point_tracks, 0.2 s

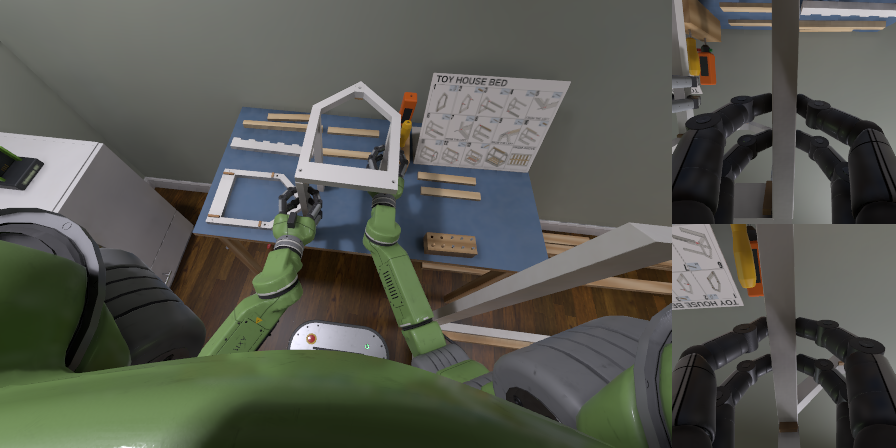R 144 -194 748, 14 -88 45, -99 -15 2, 15, tips 19 -16 145, 18 14 144, -18 15 144, -18 -15 145. L -79 -70 667, 12 -74 66, -99 -12 4, 10, tips 18 13 145, 18 -14 145, -18 -13 145, -18 13 146. Base. Camera 814, 0 -44 -90
0: (383.8, 188.8, 0.694)
1: (392.6, 154.3, 0.747)
2: (380.3, 152.5, 0.748)
3: (0.019, -0.016, 0.145)
4: (0.018, 0.014, 0.144)
5: (-0.018, 0.015, 0.144)
6: (-0.018, -0.015, 0.145)
10: (292.7, 231.8, 0.589)
11: (297.2, 194.3, 0.668)
12: (309.3, 195.6, 0.667)
13: (0.018, 0.013, 0.145)
14: (0.018, -0.014, 0.145)
15: (-0.018, -0.013, 0.145)
16: (-0.018, 0.013, 0.146)
base: (0.000, 0.000, 0.000)

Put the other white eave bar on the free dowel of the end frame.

0: (383.7, 189.1, 0.694)
1: (389.8, 154.5, 0.749)
2: (382.7, 153.4, 0.749)
3: (0.019, 0.023, 0.118)
4: (0.016, -0.033, 0.109)
5: (-0.020, -0.034, 0.107)
6: (-0.020, 0.035, 0.104)
10: (292.7, 231.3, 0.589)
11: (299.1, 193.8, 0.668)
12: (307.1, 194.7, 0.667)
13: (0.018, -0.023, 0.120)
14: (0.019, 0.036, 0.100)
15: (-0.017, 0.037, 0.099)
16: (-0.017, -0.036, 0.106)
